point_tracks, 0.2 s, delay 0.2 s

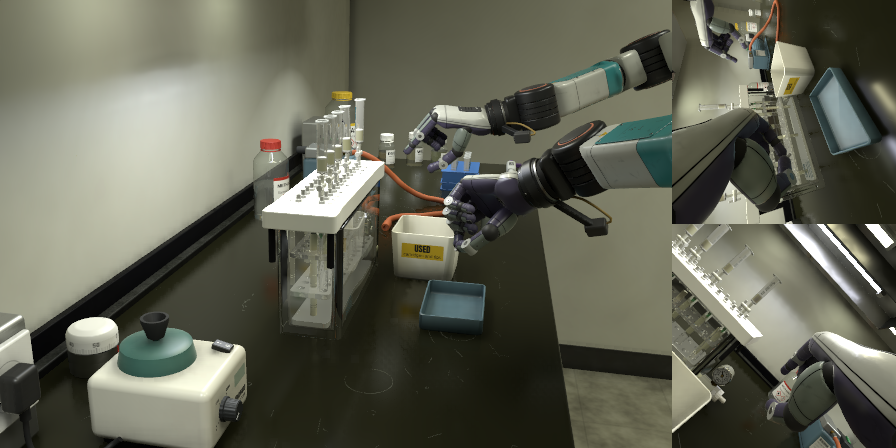R 156 -123 1284, -59 72 37, -80 -58 -16, 20, tips 15 20 122, 15 75 123, 6 36 87, -9 31 78, -18 32 70. L 159 34 967, -71 70 6, 23 30 -93, 0, tips 18 -39 104, 19 -54 104, 7 -33 78, -9 -30 71, -18 -31 63. Camera 441, 1 -96 -29
0: (463.9, 104.5, 1.239)
1: (429.3, 162.2, 1.287)
2: (411.9, 149.1, 1.281)
3: (0.015, 0.020, 0.122)
4: (0.015, 0.075, 0.123)
5: (0.006, 0.036, 0.087)
6: (-0.009, 0.031, 0.078)
7: (-0.018, 0.032, 0.070)
10: (513.7, 186.1, 0.960)
11: (453.5, 250.4, 0.958)
12: (448.0, 245.5, 0.977)
13: (0.018, -0.039, 0.104)
14: (0.019, -0.054, 0.104)
15: (0.007, -0.033, 0.078)
16: (-0.009, -0.030, 0.071)
17: (-0.018, -0.031, 0.063)

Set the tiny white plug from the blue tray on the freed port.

0: (463.8, 104.7, 1.239)
1: (429.3, 162.5, 1.287)
2: (411.8, 149.4, 1.280)
4: (0.015, 0.076, 0.123)
7: (-0.018, 0.033, 0.070)
10: (494.0, 149.3, 1.013)
11: (425.5, 197.6, 1.014)
12: (422.5, 193.9, 1.033)
13: (0.018, -0.042, 0.103)
14: (0.020, -0.052, 0.102)
15: (0.007, -0.033, 0.077)
16: (-0.009, -0.030, 0.069)
17: (-0.017, -0.031, 0.064)
